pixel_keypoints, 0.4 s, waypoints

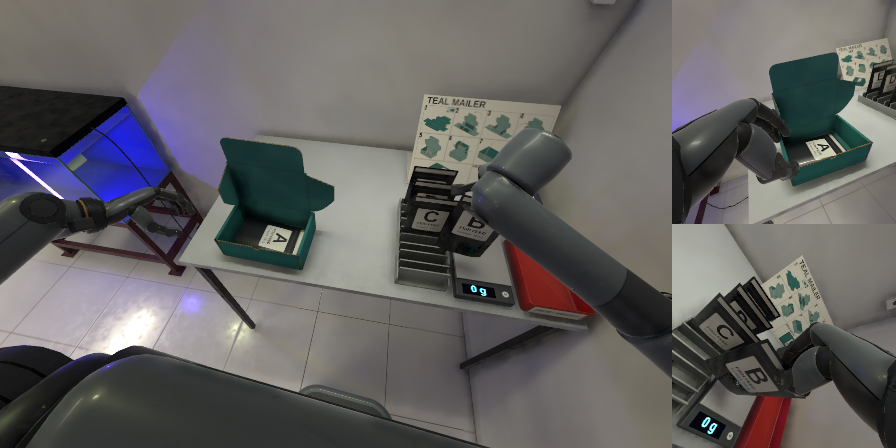R 332 -44 560, 34 63 70, 18 -78 61, 0, tips 17 40 122, 24 52 124, 6 50 124, -13 48 120. L -350 -7 586, 52 47 72, -18 88 -45, 40, tips 17 -19 123, 26 -75 125, 6 -75 124, -15 -75 121. Base. Camera 1464, 0 -61 -79

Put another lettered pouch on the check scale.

R690429536682496530680485530t505533482i498480489m500490495r500495498 L287449501338513498351475503t500500500i500500500m500500500r500500500 B500500500
